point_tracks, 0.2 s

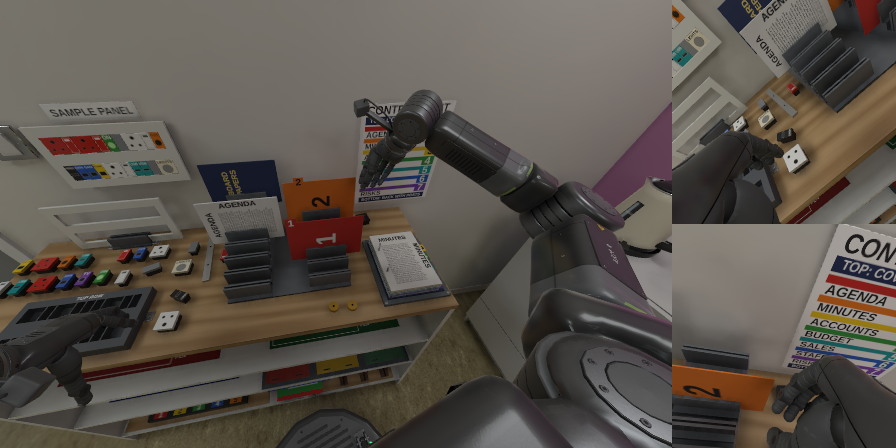R 75 -111 599, -37 74 56, 12 -56 82, 13, tips 15 33 124, 21 61 126, 4 61 125, -13 61 121, -28 63 110. L -396 231 391, -1 74 67, 8 67 -74, 96, tips 15 12 123, 21 -106 124, 4 -106 125, -13 -107 122, -28 -104 102. Base. Camera 579, 1 -74 -67
0: (385.2, 138.6, 0.532)
1: (362.9, 183.9, 0.586)
2: (363.2, 179.0, 0.613)
3: (0.015, 0.033, 0.124)
4: (0.021, 0.061, 0.126)
5: (0.004, 0.061, 0.125)
6: (-0.013, 0.061, 0.121)
7: (-0.028, 0.063, 0.110)
10: (49.8, 325.4, 0.310)
11: (83.0, 396.5, 0.348)
12: (128.3, 322.1, 0.434)
13: (0.015, 0.012, 0.123)
14: (0.021, -0.106, 0.124)
15: (0.004, -0.106, 0.125)
16: (-0.013, -0.107, 0.122)
17: (-0.028, -0.104, 0.102)
base: (0.000, 0.000, 0.000)

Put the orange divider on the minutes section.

0: (365.5, 129.6, 0.516)
1: (349.7, 177.1, 0.582)
2: (349.3, 170.8, 0.606)
4: (0.022, 0.060, 0.125)
5: (0.004, 0.061, 0.126)
7: (-0.028, 0.063, 0.109)
10: (49.6, 325.4, 0.310)
11: (82.9, 396.5, 0.348)
12: (128.1, 322.1, 0.434)
